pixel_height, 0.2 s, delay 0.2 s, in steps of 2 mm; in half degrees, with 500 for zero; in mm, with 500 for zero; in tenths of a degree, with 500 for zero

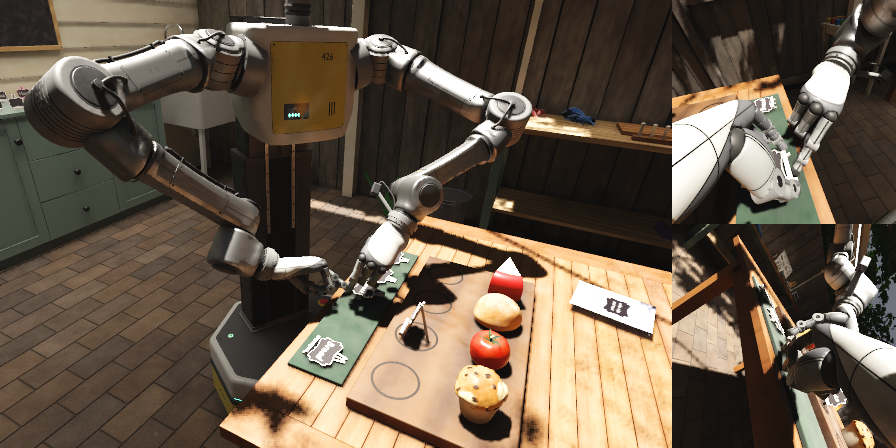R 4 541 712, 52 83 -20, 79 -37 49, 0, tips 27 85 103, 30 114 134, 5 43 70, -11 40 64. L 61 500 744, -39 91 16, 35 -1 94, 29, tips 13 -16 134, 16 -74 135, 7 -48 68, -11 -46 60. Base. Camera 1286, 2 44 90, 100 -4 0

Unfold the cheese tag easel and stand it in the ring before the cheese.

R331305373t500501500i501504497m500500499r500500500 L354271404500500500485t500490499i501510498m500500500r500499500 B500500500
